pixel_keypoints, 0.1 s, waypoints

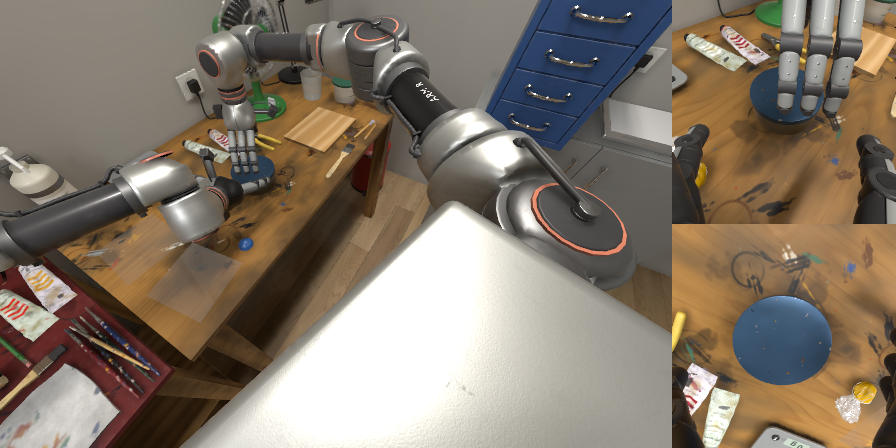R -239 -210 714, 0 59 81, 8 81 -59, 126, tips 0 -91 135, 23 90 136, 0 90 136, -23 90 136. L -251 -103 633, -7 -38 92, 100 -7 4, 126, tips 0 76 145, 23 -103 129, 0 -74 147, -23 -103 129. Base. Head -43 54. Camera 1379, 0 -59 -81

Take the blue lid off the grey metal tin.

R401333514417369512411417512t500500500i500501500m500501500r500501500 L391468575433444561378449561t500500500i500500499r500500499 B500500500
